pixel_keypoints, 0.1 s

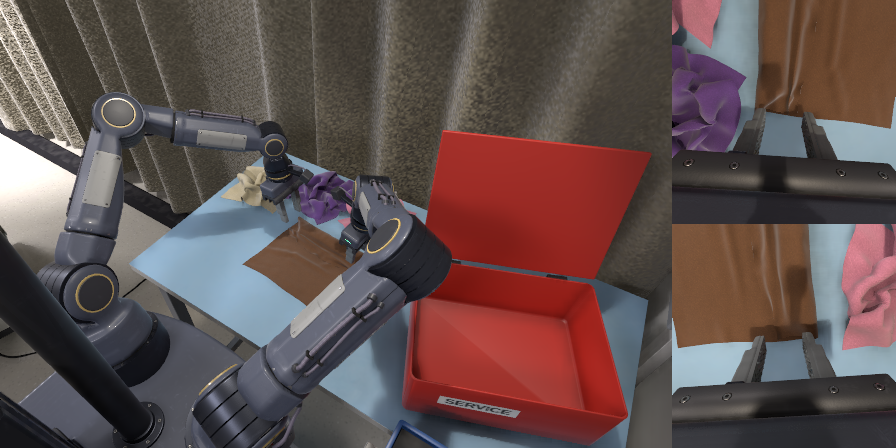R 50 67 1041, -11 59 80, 63 -59 51, 40. L -119 -32 1136, 13 73 67, -62 59 -51, 40. Base. Camera 868, 0 -70 -72

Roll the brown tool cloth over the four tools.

R527496499 L447427500447492497464470502
